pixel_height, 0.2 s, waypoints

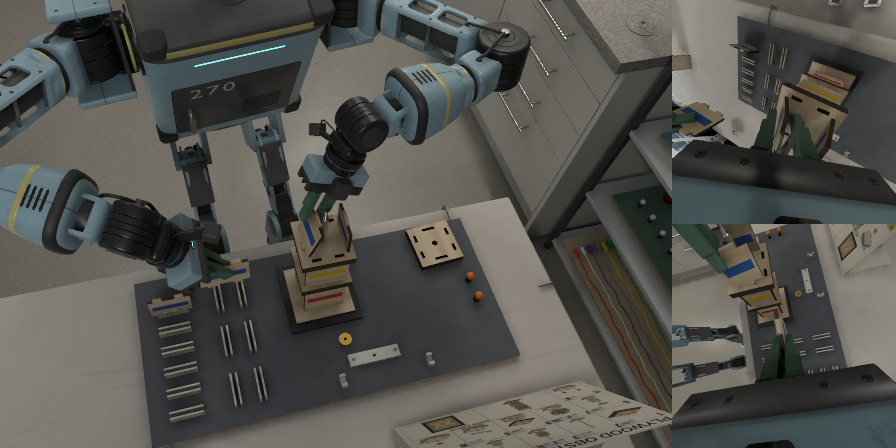R -128 918 482, 54 83 16, 27 1 -96, 5. L 18 945 616, -36 89 -28, 87 43 25, 22. Base. Camera 1250, 6 84 53, 100 -7 0

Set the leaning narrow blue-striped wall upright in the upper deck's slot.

R223268332500500500495 L310215302500500500500 B500500500
